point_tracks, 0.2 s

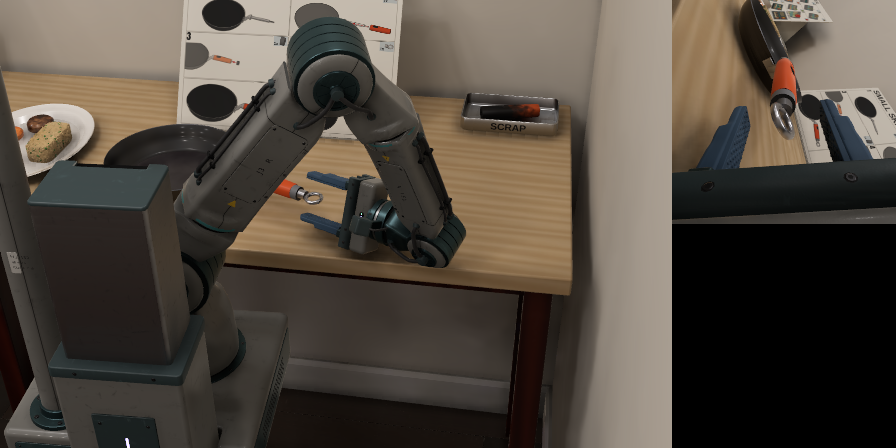R -36 -42 1513, -82 -28 50, 16 -95 -27, 58. Base. Camera 1723, -3 -83 -55
0: (375.9, 217.5, 1.453)
1: (308.2, 219.8, 1.523)
2: (315.8, 172.7, 1.503)
base: (0.000, 0.000, 0.000)

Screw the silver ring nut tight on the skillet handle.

0: (376.3, 218.0, 1.453)
1: (311.7, 209.3, 1.522)
2: (312.5, 184.3, 1.503)
